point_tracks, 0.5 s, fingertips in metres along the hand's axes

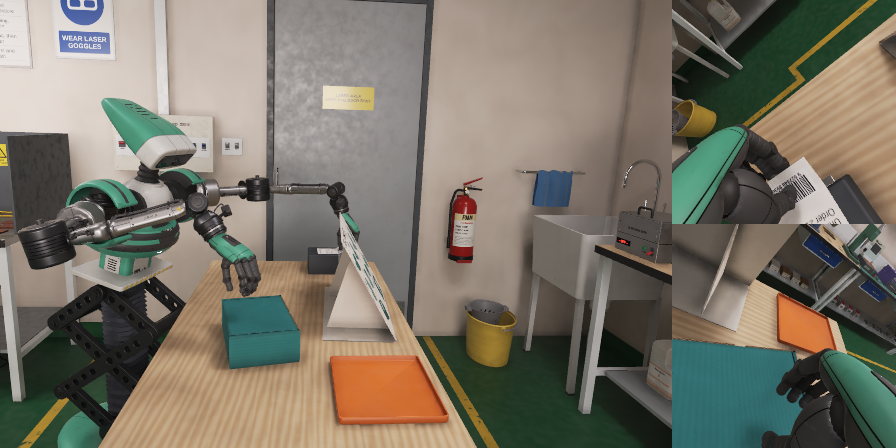R -233 154 1197, -3 98 20, 95 9 -31, 40, tips 15 19 124, 21 74 125, 4 74 125, -13 74 122, -28 77 109. L 25 91 1870, -37 91 16, -92 -35 -15, 1, tips 16 -42 122, 20 -58 124, 4 -58 124, -13 -57 122, -28 -83 110. Base. Camera 546, 3 -98 -20
0: (238.5, 238.3, 1.173)
1: (228.3, 284.9, 1.207)
2: (250.0, 288.1, 1.188)
3 thumb: (0.015, 0.019, 0.124)
4 index: (0.021, 0.074, 0.125)
5 middle: (0.004, 0.074, 0.125)
6 ring: (-0.013, 0.074, 0.122)
7 little: (-0.028, 0.077, 0.109)
10: (353.6, 218.1, 1.851)
11: (339.0, 246.1, 1.869)
12: (344.1, 248.0, 1.872)
13 thumb: (0.016, -0.042, 0.122)
14 index: (0.020, -0.058, 0.124)
15 middle: (0.004, -0.058, 0.124)
16 ring: (-0.013, -0.057, 0.122)
17 little: (-0.028, -0.083, 0.110)
base: (0.000, 0.000, 0.000)

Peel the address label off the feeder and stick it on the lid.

0: (238.7, 238.3, 1.174)
1: (228.4, 284.9, 1.207)
2: (250.3, 288.1, 1.188)
6 ring: (-0.013, 0.075, 0.122)
7 little: (-0.028, 0.077, 0.110)
10: (353.5, 218.4, 1.851)
11: (339.2, 246.5, 1.869)
12: (344.0, 248.3, 1.872)
13 thumb: (0.018, -0.057, 0.116)
14 index: (0.021, -0.050, 0.122)
15 middle: (0.004, -0.054, 0.123)
16 ring: (-0.013, -0.056, 0.122)
17 little: (-0.028, -0.085, 0.110)
